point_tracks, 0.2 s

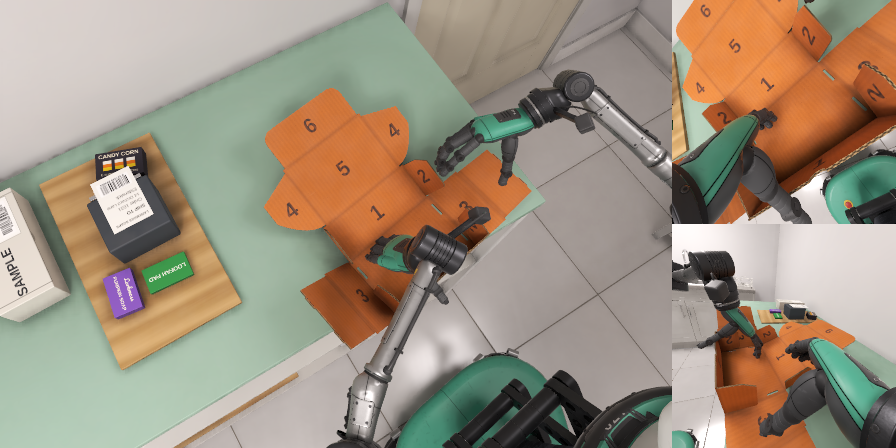R 254 -90 947, -27 78 56, -96 -15 -26, 96, tips 15 -15 121, 21 109 123, 3 109 124, -12 110 120, -28 106 101. L 146 96 954, 23 63 74, 57 53 -63, 96, tips 15 31 112, 21 -125 111, 4 -121 115, -13 -126 109, -29 -121 88. Base. Camera 962, 2 -35 -94
0: (502.2, 115.6, 0.880)
1: (500.2, 179.5, 0.962)
2: (444.3, 168.8, 0.932)
3: (0.015, -0.015, 0.121)
4: (0.021, 0.109, 0.123)
5: (0.003, 0.109, 0.124)
6: (-0.012, 0.110, 0.120)
7: (-0.028, 0.106, 0.101)
10: (404.9, 235.2, 0.866)
11: (435.1, 294.1, 0.918)
12: (393.4, 257.0, 0.991)
13: (0.015, 0.031, 0.112)
14: (0.021, -0.125, 0.111)
15: (0.004, -0.121, 0.115)
16: (-0.013, -0.126, 0.109)
17: (-0.029, -0.121, 0.088)
base: (0.000, 0.000, 0.000)

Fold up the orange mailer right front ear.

0: (497.9, 104.9, 0.898)
1: (496.0, 173.7, 0.965)
2: (439.3, 155.9, 0.947)
3: (0.015, -0.015, 0.122)
5: (0.004, 0.109, 0.124)
7: (-0.028, 0.108, 0.100)
10: (399.2, 236.0, 0.883)
11: (431.3, 294.9, 0.929)
12: (390.9, 260.0, 1.006)
13: (0.015, 0.027, 0.114)
14: (0.021, -0.124, 0.112)
15: (0.003, -0.141, 0.106)
16: (-0.013, -0.125, 0.110)
